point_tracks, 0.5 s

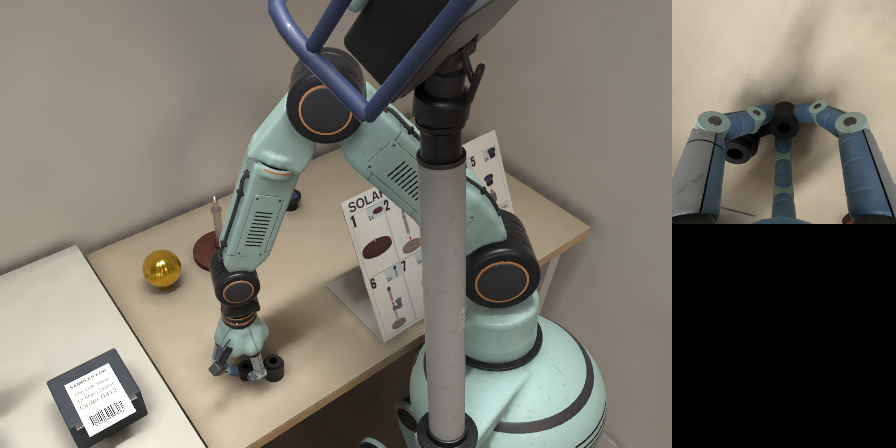R -169 271 1187, -2 75 66, -65 -52 56, 22, tips 0 -18 146, 16 10 146, -17 9 146. Base. Camera 1020, 2 -74 -67
0: (239.8, 326.7, 1.107)
1: (251.3, 374.9, 1.175)
2: (238.6, 360.5, 1.199)
3: (0.000, -0.018, 0.146)
4: (0.016, 0.010, 0.146)
5: (-0.017, 0.009, 0.146)
base: (0.000, 0.000, 0.000)

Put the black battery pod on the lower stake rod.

0: (232.0, 285.9, 1.105)
1: (242.6, 333.6, 1.177)
2: (233.4, 325.4, 1.192)
3: (0.000, -0.005, 0.139)
4: (-0.002, -0.001, 0.135)
5: (0.002, -0.001, 0.135)
